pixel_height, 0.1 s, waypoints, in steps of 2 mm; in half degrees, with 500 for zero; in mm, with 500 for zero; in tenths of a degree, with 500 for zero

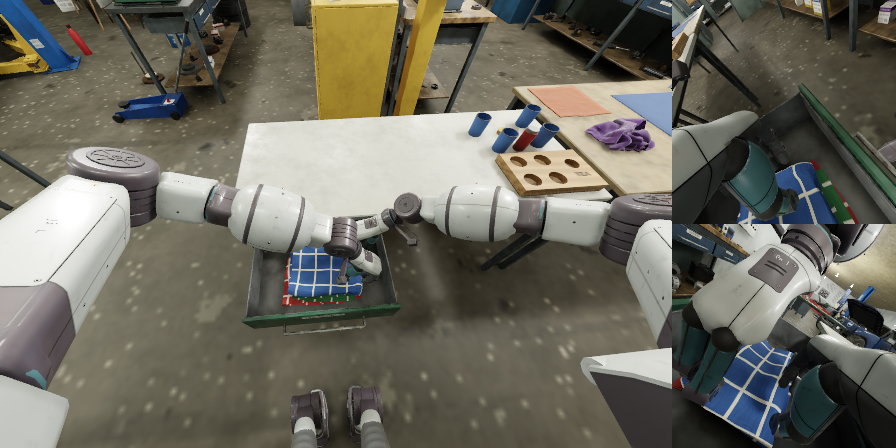R 62 731 380, -25 97 -2, -96 -25 -9, 41, tips 22 27 153, 30 88 154, 6 89 154. L 69 731 265, -26 97 -2, -96 -26 -9, 40, tips 21 -27 153, 30 -88 154, 6 -88 155. Base. Camera 1444, 0 84 55, 100 0 0

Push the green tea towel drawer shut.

R354237387500500499499t500499500i500501500m500500500 L352272382501498487499t500501500i500499500m500500500 B500500500
